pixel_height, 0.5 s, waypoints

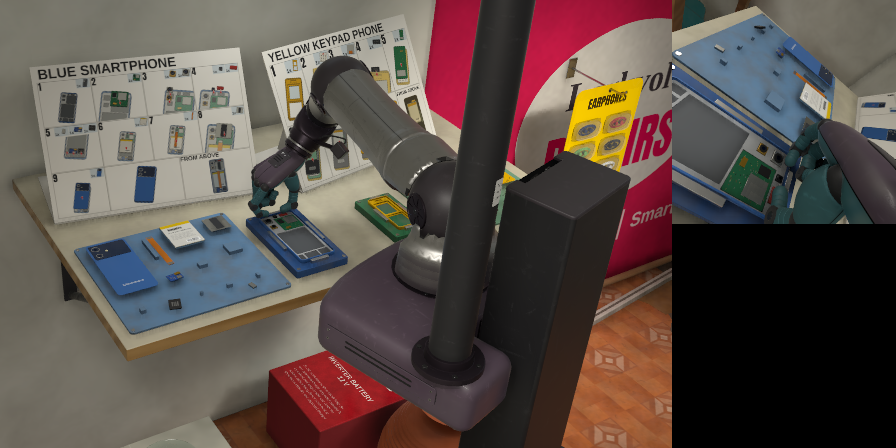R -50 1026 1661, -1 100 -1, -85 -1 -53, 13, tips 18 27 106, 17 67 108, 7 43 74, -10 41 63, -21 39 58. Base. Camera 1042, 4 53 85, 100 -7 0

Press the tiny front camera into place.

R265219014493501512501t500499500i500500500m500500501r500500503l500500501
